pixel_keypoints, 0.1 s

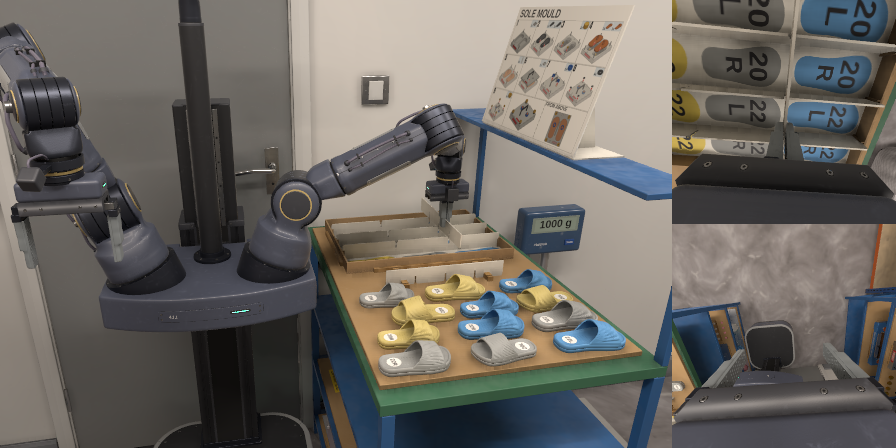R -388 47 808, 0 93 36, -98 7 -17, 110. L 310 -5 1544, 1 93 36, 98 -7 18, 2. Base. Camera 642, 0 -93 -36

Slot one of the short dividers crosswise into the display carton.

R226430500286541500194551500 L609445504612504505601504504 B500500500
